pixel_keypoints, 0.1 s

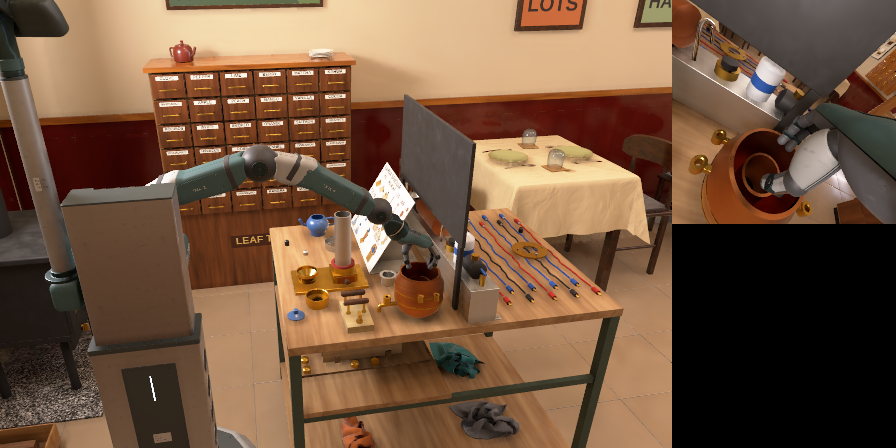R 252 121 1622, 9 84 53, 100 -8 -4, 47, tips 15 16 125, 21 77 125, 4 77 125. Base. Camera 974, -1 -90 -43

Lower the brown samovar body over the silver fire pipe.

R581511501572561501591559502t500500500i501500500m500500500 B500500500
